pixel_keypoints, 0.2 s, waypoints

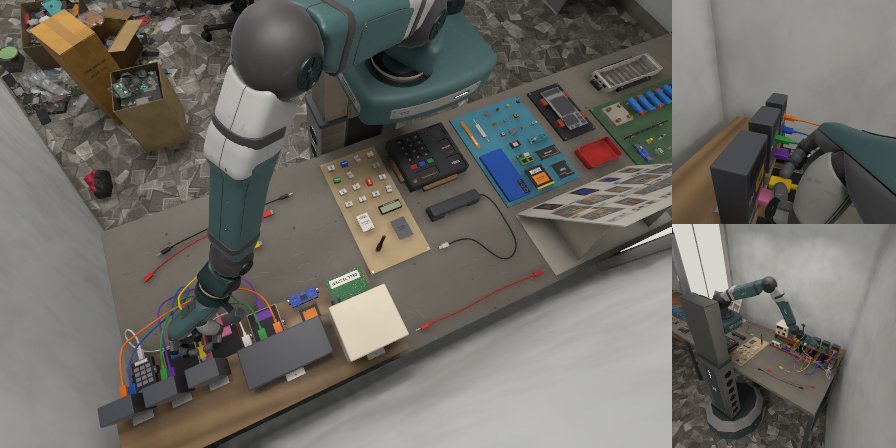R -268 259 692, 10 83 55, -96 22 -15, 2, tips 18 34 107, 19 56 109, 7 45 62. Base. Camera 1690, 3 -38 -93

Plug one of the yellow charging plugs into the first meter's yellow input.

R346632499370690498362694500t502522484i505479483m500500500 B500500500
